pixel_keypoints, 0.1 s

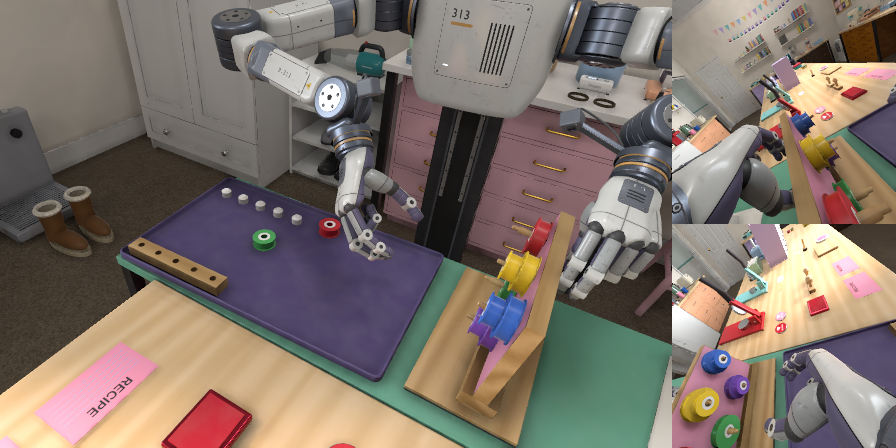R 92 12 640, 73 68 2, -63 69 -35, 62, tips 15 8 125, 24 85 125, 6 85 125, -10 40 66, -21 39 60. L 296 67 555, -31 85 42, 43 -26 86, 46, tips 15 -16 124, 23 -77 126, 7 -77 125, -10 -40 66, -21 -39 59. Base. Camera 535, 6 -79 -60

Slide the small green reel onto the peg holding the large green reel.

R485410506554475533517531528t500500500i500500500m500500500r500500500l500500500 L785453501730565497732592504t500501500i500500500m500500500r500500500l500500499 B500500500
